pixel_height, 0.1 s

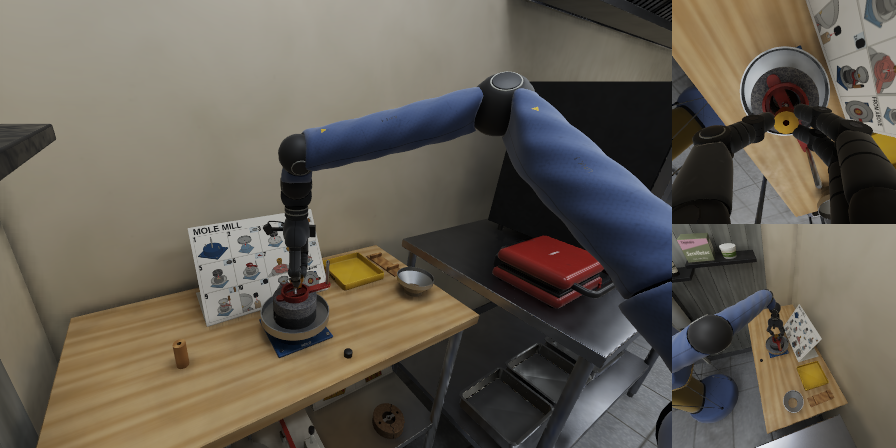R -84 473 740, 1 100 1, -2 -1 100, 23, tips 0 -23 176, 15 22 178, -15 23 178. Base. Camera 666, 2 39 92, 100 -5 0

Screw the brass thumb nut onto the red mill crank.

R294277185500500500485t500512496i500491497m500489496 B500500500
